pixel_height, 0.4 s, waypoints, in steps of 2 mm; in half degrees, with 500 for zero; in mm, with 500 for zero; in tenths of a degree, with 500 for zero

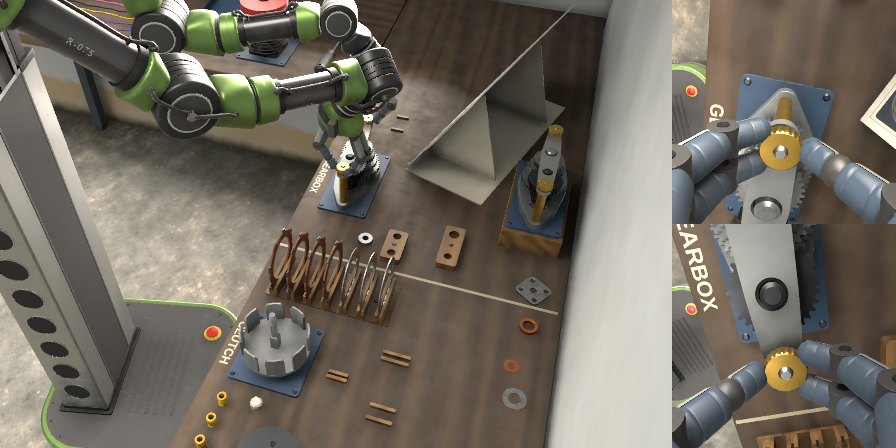R 3 920 1042, 2 100 -1, 92 -2 -39, 18, tips 0 -19 145, 12 17 147, -12 16 146. L 60 921 1200, -3 100 0, 97 3 -22, 17, tips 0 18 145, 12 -17 146, -12 -17 147. Base. Camera 1863, -1 72 69, 100 1 0

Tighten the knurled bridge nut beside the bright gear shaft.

R341164472500517499485t500538476i500468483m500471485 L367115471500517499485t500462476i500531484m500533483 B500500500
